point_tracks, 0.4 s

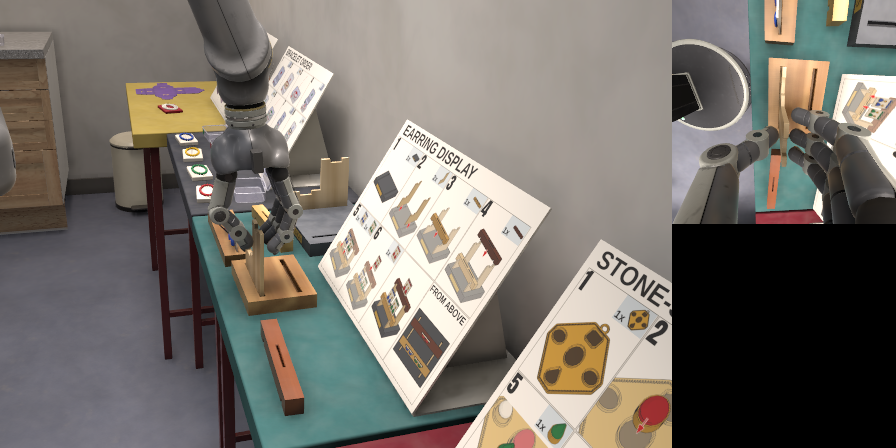R -121 16 1047, 4 91 40, 95 -16 27, 14, tips 0 -19 176, 30 18 178, 0 18 178, -30 18 178. Base. Camera 1338, 4 -92 -38
0: (249.3, 159.3, 0.999)
1: (245.7, 235.0, 1.043)
2: (267.1, 231.4, 1.052)
3: (0.000, -0.019, 0.176)
4: (0.030, 0.018, 0.178)
5: (0.000, 0.018, 0.178)
6: (-0.030, 0.018, 0.178)
base: (0.000, 0.000, 0.000)

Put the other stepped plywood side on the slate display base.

0: (249.4, 159.3, 0.999)
1: (250.1, 234.2, 1.045)
2: (262.8, 232.1, 1.050)
3: (0.000, -0.012, 0.176)
4: (0.030, 0.011, 0.178)
5: (0.000, 0.010, 0.178)
6: (-0.030, 0.011, 0.178)
